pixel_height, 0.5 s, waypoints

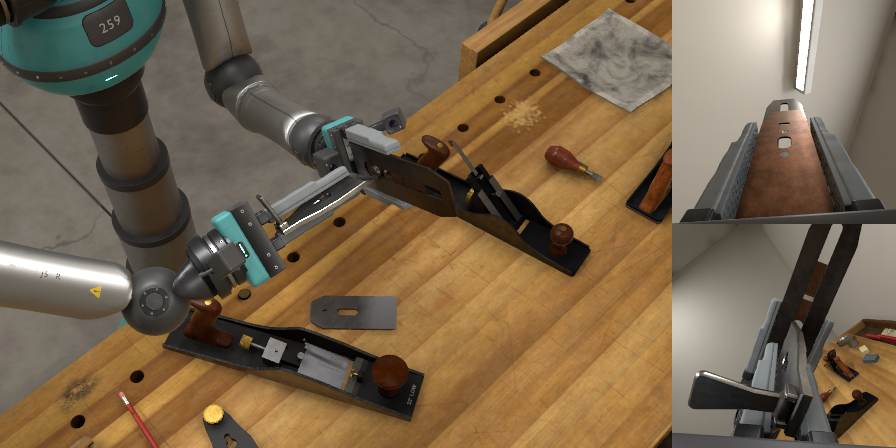R -19 678 569, 84 -13 53, 48 66 -58, 12. L 38 664 572, 41 -55 -73, -26 -84 48, 52. Camera 1080, -3 79 61, 100 4 0

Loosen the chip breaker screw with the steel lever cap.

R346182402500500500488 L395172417500500500490
